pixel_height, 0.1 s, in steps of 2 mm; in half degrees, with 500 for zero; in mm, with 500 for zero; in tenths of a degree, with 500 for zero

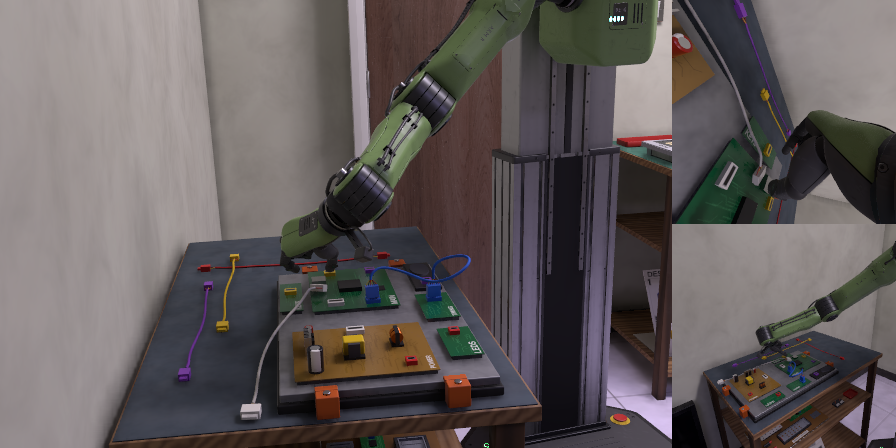R -61 398 1162, 8 72 69, -99 2 10, 27, tips 15 18 125, 15 76 125, 7 44 74, -10 40 66. Base. Camera 1271, -1 27 96, 100 5 0

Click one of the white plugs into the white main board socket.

R311264438500500500501t500500500i500500500m500500500r500500500 B500500500
